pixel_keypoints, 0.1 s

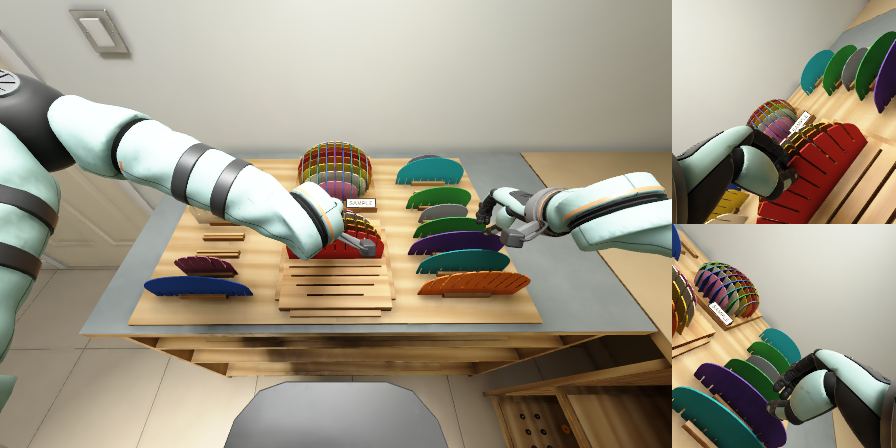R 279 1 458, 0 53 85, 0 -85 53, 10, tips 12 27 105, 18 50 105, 3 49 105. L -3 17 485, 4 56 83, -13 82 -55, 0, tips 15 -35 101, 18 -48 103, 5 -47 102. Base. Head 0 45. Camera 1369, 0 -62 -78

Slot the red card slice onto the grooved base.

R689435500649508503644491497t500501499i500500500m500500500 L494451500497521494498502505t499507500i499496500m501495501 B500500500 E500500
